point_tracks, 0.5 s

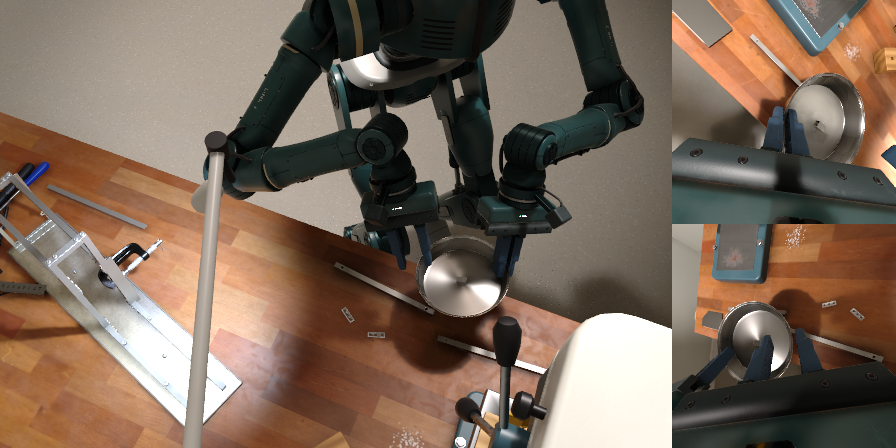R 124 55 1002, 28 85 46, -95 16 27, 30. L 273 72 1036, -7 89 45, -97 4 -24, 6. Camera 1058, -2 -51 -86
0: (395.6, 191.7, 0.948)
1: (429.0, 255.3, 0.996)
2: (397.9, 260.0, 1.009)
10: (517.3, 200.2, 0.982)
11: (495.4, 267.5, 1.033)
12: (509.7, 266.7, 1.039)

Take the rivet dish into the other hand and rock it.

0: (388.6, 193.0, 0.949)
1: (428.8, 249.1, 1.004)
2: (399.7, 261.6, 1.007)
10: (495.6, 191.0, 0.975)
11: (492.6, 262.2, 1.018)
12: (505.1, 260.6, 1.018)
